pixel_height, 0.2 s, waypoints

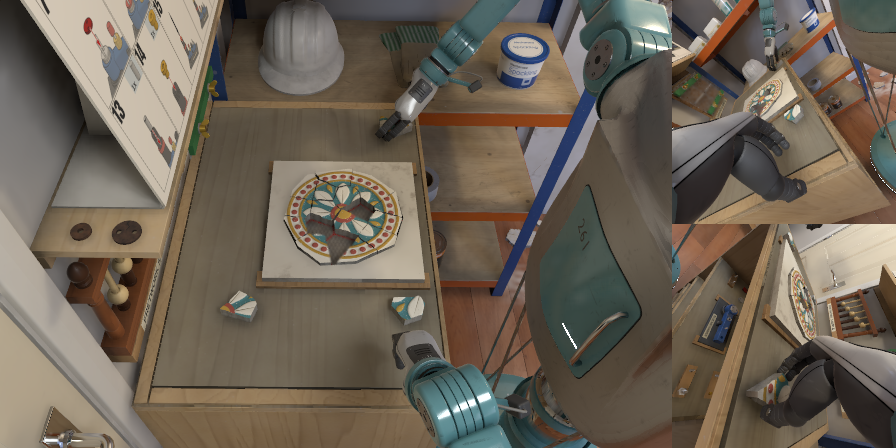R 132 813 908, -38 89 25, -55 0 -83, 47, tips 16 12 124, 21 74 125, 4 76 125. L 122 755 310, 0 100 0, 22 0 -98, 50, tips 15 -14 125, 21 -79 126, 4 -79 125. Base. Camera 842, 1 79 62, 100 -1 0

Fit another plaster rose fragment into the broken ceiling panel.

R393125036500500500485t500508499i500494499m500496499 L414380087500500500501t500500500i500499500m500500500
